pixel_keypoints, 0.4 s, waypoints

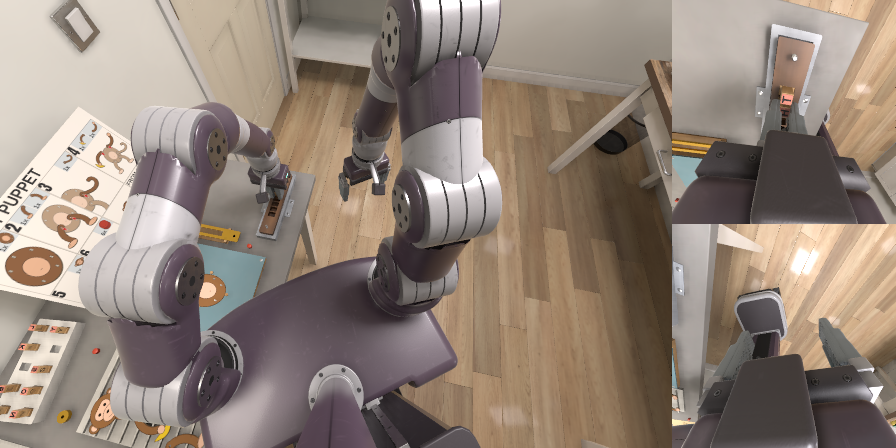R 69 -94 742, 0 42 91, 92 -37 17, 94. L -172 -90 822, 0 39 92, 98 19 -8, 13. Base. Camera 760, 0 -42 -91

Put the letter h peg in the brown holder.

R530403499505456499544434499 L431418507444455505437453504
